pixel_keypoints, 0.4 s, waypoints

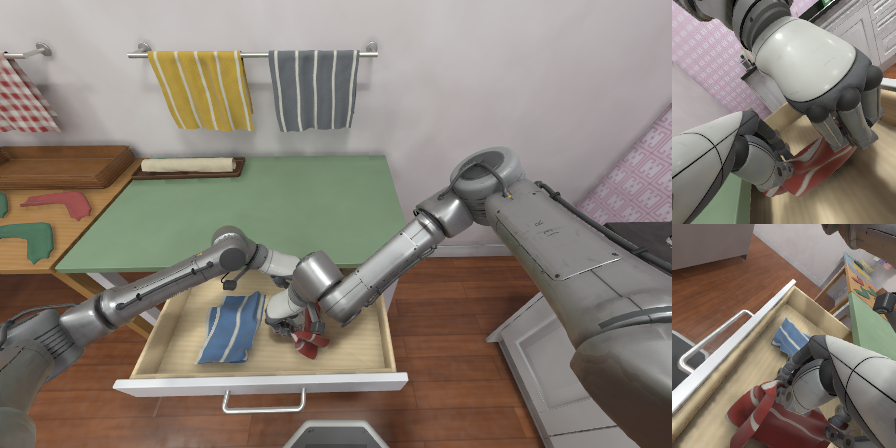R -108 263 636, 17 69 71, -99 12 12, 0, tips 18 45 133, 26 61 135, 6 60 135, -11 55 132. L -109 186 712, 16 69 71, -99 11 12, 0, tips 18 -47 132, 25 -62 135, 6 -63 135, -12 -58 132. Base. Head 0 46. Camera 1428, 0 -69 -72

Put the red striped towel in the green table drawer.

R420634548443662541436663542t501515494i497490495m500495498r500500500 L429574544442607538448605537t501486495i498511496m500505498r500500500 B500500500
